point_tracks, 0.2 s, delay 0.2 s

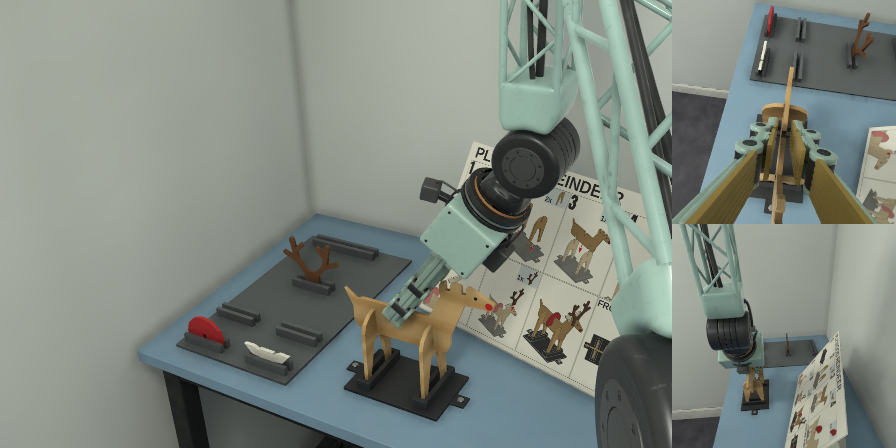R 98 120 1260, -42 60 68, 54 -44 72, 18. Camera 845, -8 -88 -47
0: (443.3, 257.9, 1.178)
1: (395.7, 311.7, 1.246)
2: (408.1, 298.6, 1.273)

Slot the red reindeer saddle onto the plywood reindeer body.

0: (415.4, 227.4, 1.169)
1: (365.0, 283.0, 1.234)
2: (381.8, 267.0, 1.269)
